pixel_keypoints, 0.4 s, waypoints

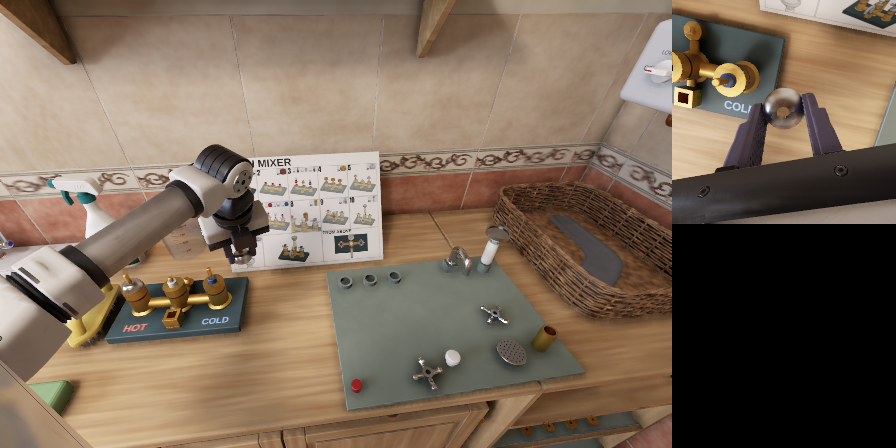R -195 61 609, -14 62 77, 86 -32 40, 34. Base. Head 28 37. Camera 1473, 0 -80 -61

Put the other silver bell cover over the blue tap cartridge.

R357502513365557522375553500 B500500500
